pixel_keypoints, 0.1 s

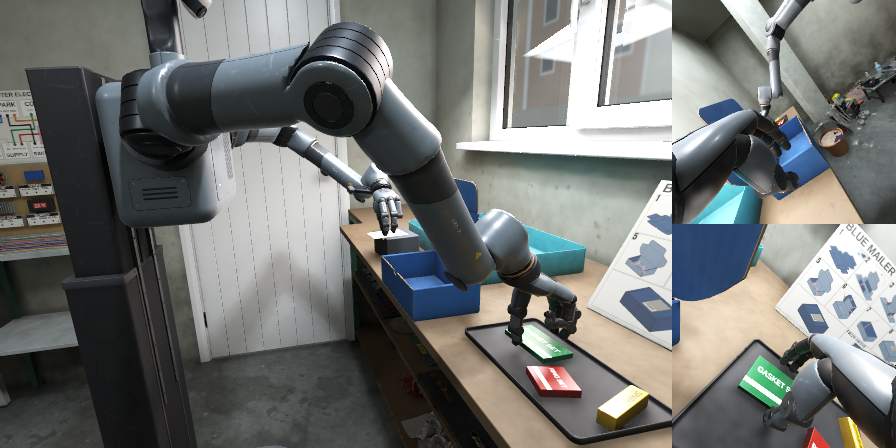R 361 194 650, 6 97 23, 98 -11 19, 69, tips 17 5 124, 28 91 125, 6 90 125, -13 40 67. L 145 14 1037, 11 98 -19, -13 21 97, 33, tips 16 -22 124, 26 -72 125, 6 -72 125, -13 -40 67. Base. Camera 1192, -6 -97 -23

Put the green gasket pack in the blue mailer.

R704576505677676504722663506t500499500i500499500m500500500r500500500 L544446500t500500500i500500500r500500500 B500500500
